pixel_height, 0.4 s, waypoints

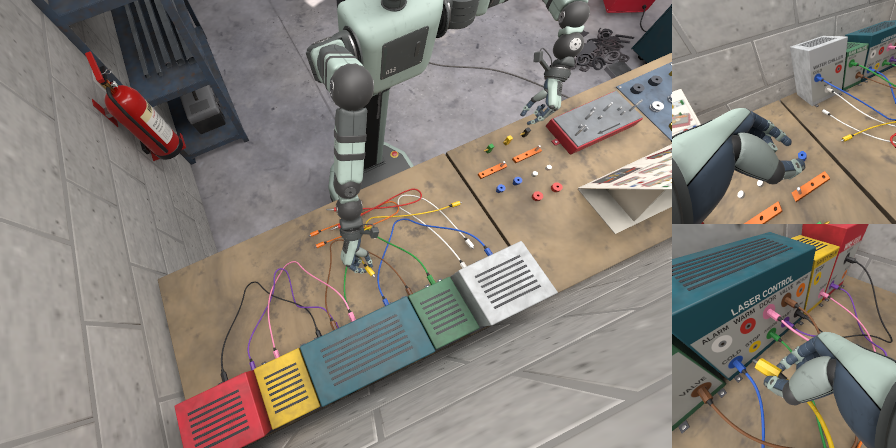R 18 911 202, 60 73 -31, -70 29 -65, 3, tips 16 28 103, 13 50 105, 6 38 53, -8 36 47. L 525 841 645, -55 81 -21, -34 1 94, 12, tips 12 -22 104, 13 -57 105, 6 -36 62, -8 -34 55. Base. Camera 1092, -7 93 35, 100 8 0

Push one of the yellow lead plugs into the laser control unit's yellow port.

R364292099503530514497t501523489i505476488m500500500r500500500 L527117251500500500501t500500500i500500500m500500500r500500500 B500500500
